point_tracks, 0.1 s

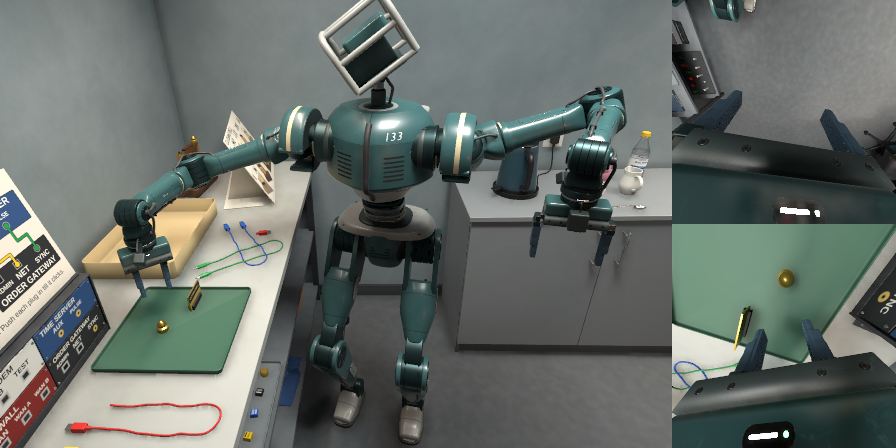R -448 157 1103, 6 87 49, -85 30 -44, 50. L 465 62 902, 4 87 49, 95 12 -30, 110. Base. Camera 750, -4 -87 -49
0: (141.8, 245.2, 1.045)
1: (168.9, 281.1, 1.119)
2: (140.0, 291.4, 1.088)
10: (577.3, 200.2, 0.844)
11: (600.4, 257.9, 0.882)
12: (529.8, 249.0, 0.921)
base: (0.000, 0.000, 0.000)

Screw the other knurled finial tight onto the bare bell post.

0: (141.7, 256.4, 1.027)
1: (167.8, 290.8, 1.106)
2: (140.7, 304.6, 1.063)
10: (577.4, 200.2, 0.844)
11: (600.4, 257.9, 0.882)
12: (529.8, 249.0, 0.921)
